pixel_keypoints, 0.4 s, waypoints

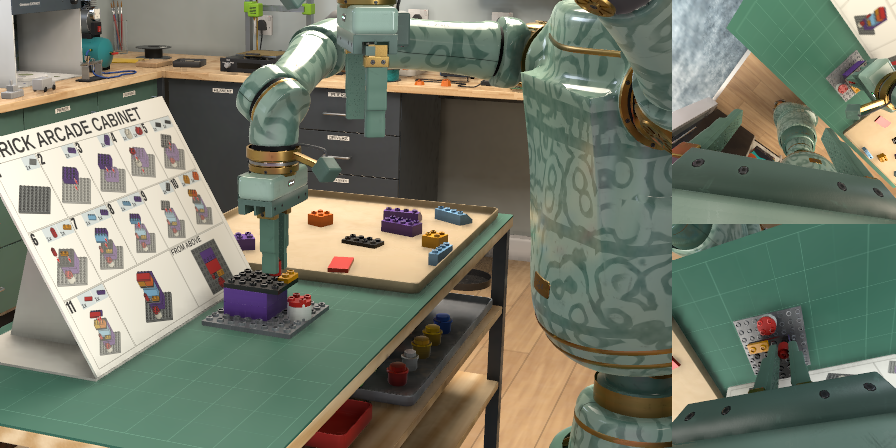R -79 49 1450, -1 97 25, -38 23 -90, 14. L 31 -117 1220, -1 97 25, -15 -25 96, 110. Base. Camera 499, 1 -97 -25

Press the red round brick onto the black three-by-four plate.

R438427501442559497434566505 B500500500
